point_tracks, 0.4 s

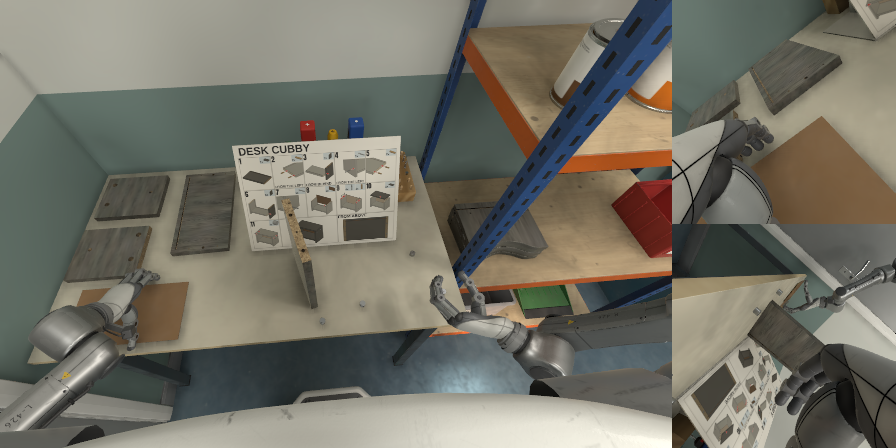R 262 131 712, -25 -83 50, -97 22 -12, 45, tips 14 20 134, 25 82 136, 6 81 135, -11 82 131. L -476 221 784, 0 57 82, 9 82 -57, 104, tips 6 36 117, 25 -137 117, 7 -138 117, -11 -138 113. Base. Head -5 56. Camera 1589, 0 -56 -83
0: (473.3, 332.6, 0.653)
1: (462.0, 276.6, 0.716)
2: (435.6, 283.4, 0.709)
3: (0.014, 0.020, 0.134)
4: (0.025, 0.082, 0.136)
5: (0.006, 0.081, 0.135)
6: (-0.011, 0.082, 0.131)
10: (119.5, 291.9, 0.686)
11: (140.3, 335.4, 0.749)
12: (152.7, 287.5, 0.820)
13: (0.006, 0.036, 0.117)
14: (0.025, -0.137, 0.117)
15: (0.007, -0.138, 0.117)
16: (-0.011, -0.138, 0.113)
base: (0.000, 0.000, 0.000)
head: (-0.089, 0.976)

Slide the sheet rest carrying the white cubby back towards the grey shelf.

0: (473.3, 332.7, 0.653)
1: (461.9, 276.7, 0.716)
2: (435.7, 283.4, 0.708)
6: (-0.012, 0.082, 0.132)
10: (123.8, 295.1, 0.700)
11: (143.8, 337.5, 0.763)
12: (155.7, 290.2, 0.834)
13: (0.006, 0.037, 0.117)
